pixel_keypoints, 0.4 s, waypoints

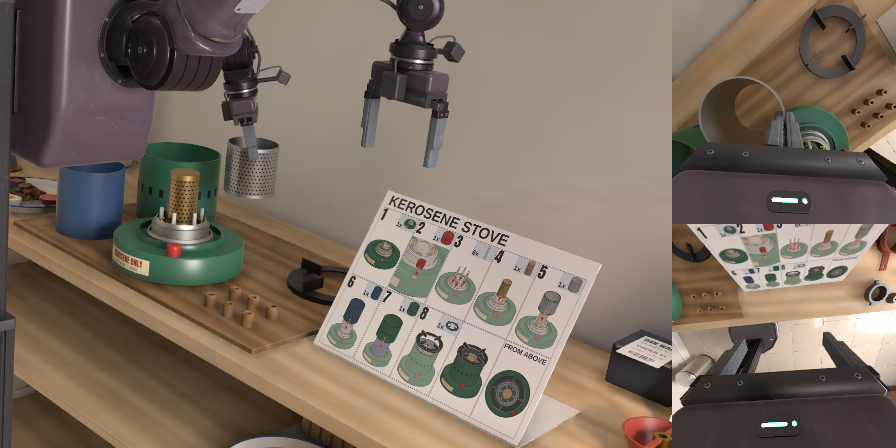R 92 -111 1435, -13 95 29, 72 29 -63, 110. L -170 -144 1996, 14 94 31, 5 31 -95, 3. Base. Camera 703, 12 -95 -29

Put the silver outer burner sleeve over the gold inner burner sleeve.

R573266500 L374242433385334441383331438 B500500500
